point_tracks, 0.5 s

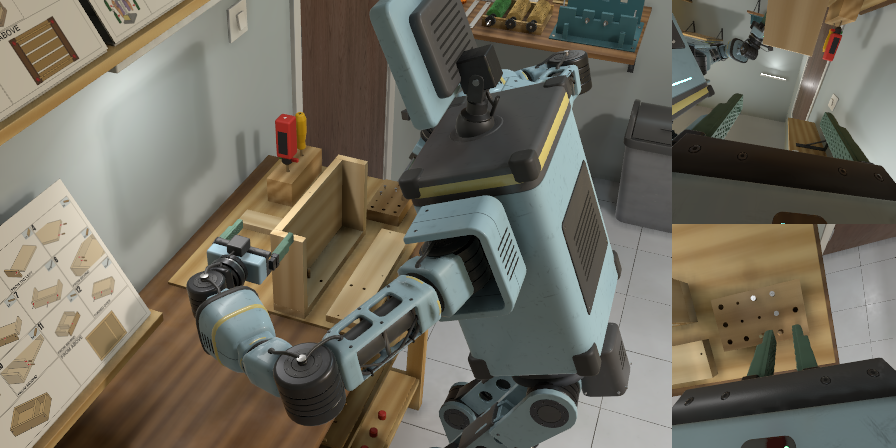R 190 -129 2218, -36 66 66, 38 -54 75, 22. L -141 18 1699, 40 -53 75, -92 -24 32, 99. Base. Camera 1281, 0 -81 -58
0: (430.6, 137.5, 2.139)
1: (407.4, 176.0, 2.202)
2: (412.7, 167.8, 2.234)
10: (232.1, 267.2, 1.609)
11: (235.0, 224.9, 1.718)
12: (289.9, 239.6, 1.680)
base: (0.000, 0.000, 0.000)

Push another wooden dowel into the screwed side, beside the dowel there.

0: (434.8, 135.0, 2.154)
1: (409.8, 172.2, 2.217)
2: (415.0, 164.0, 2.249)
10: (231.8, 267.2, 1.609)
11: (234.7, 224.9, 1.718)
12: (289.6, 239.7, 1.680)
